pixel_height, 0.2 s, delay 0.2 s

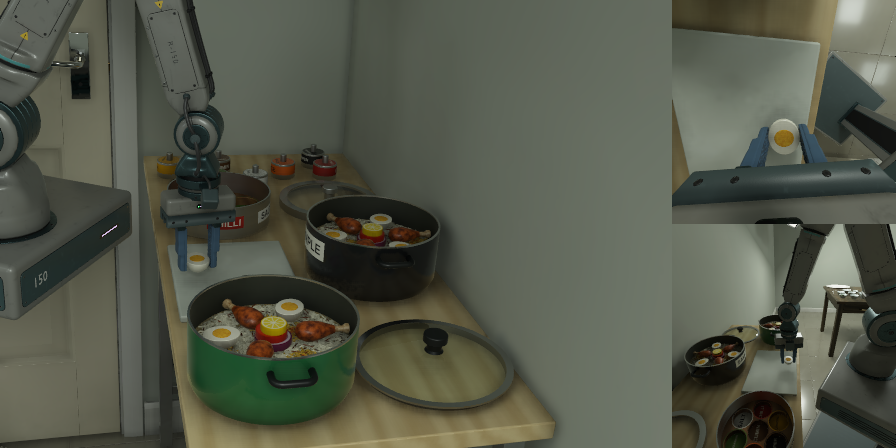R -183 619 1263, -1 100 1, -91 0 -41, 39. Base. Camera 668, 3 39 92, 100 -7 0

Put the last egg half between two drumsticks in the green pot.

R213239114500493500498 B500500500
